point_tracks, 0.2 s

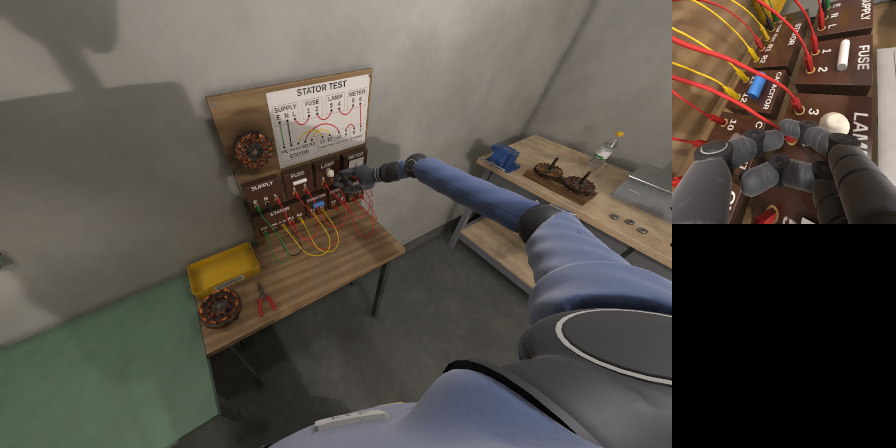R 12 -185 1106, -83 8 55, -40 -77 -50, 0, tips 0 -12 168, 15 3 172, -15 -25 120. Base. Head -20 45. Camera 932, 0 -70 -71
0: (361.4, 177.0, 1.040)
1: (338.5, 183.7, 1.111)
2: (336.8, 179.9, 1.101)
3: (0.000, -0.012, 0.168)
4: (0.015, 0.003, 0.172)
5: (-0.015, -0.025, 0.120)
base: (0.000, 0.000, 0.000)
head: (-0.342, 0.792)

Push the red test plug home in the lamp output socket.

0: (360.8, 176.3, 1.043)
1: (338.0, 182.7, 1.114)
2: (336.2, 178.9, 1.104)
3: (0.000, -0.007, 0.165)
4: (0.015, -0.005, 0.167)
